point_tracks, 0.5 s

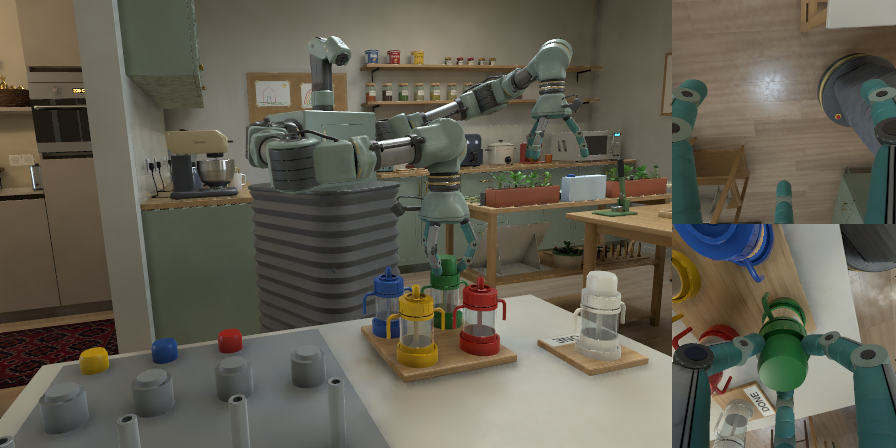R 213 82 878, 4 98 17, 60 -16 78, 41, tips 0 -29 146, 23 13 144, -25 16 145. L 558 -185 1163, 4 98 17, -73 14 -67, 142, tips 0 82 147, 71 -41 147, -71 -41 147. Base. Camera 373, -4 -98 -17
0: (442.9, 204.1, 0.858)
1: (436.4, 268.0, 0.855)
2: (449.2, 260.9, 0.902)
3: (0.000, -0.029, 0.146)
4: (0.023, 0.013, 0.144)
5: (-0.025, 0.016, 0.145)
10: (550.2, 105.1, 1.143)
11: (534.9, 153.5, 1.109)
12: (560.3, 151.2, 1.217)
13: (0.000, 0.082, 0.147)
14: (0.071, -0.041, 0.147)
15: (-0.071, -0.041, 0.147)
base: (0.000, 0.000, 0.000)

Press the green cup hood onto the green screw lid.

0: (439.6, 188.3, 0.852)
1: (432.4, 252.7, 0.848)
2: (446.2, 246.3, 0.896)
4: (0.024, 0.014, 0.144)
5: (-0.026, 0.016, 0.146)
10: (550.4, 105.2, 1.142)
11: (535.1, 153.7, 1.108)
12: (560.5, 151.3, 1.217)
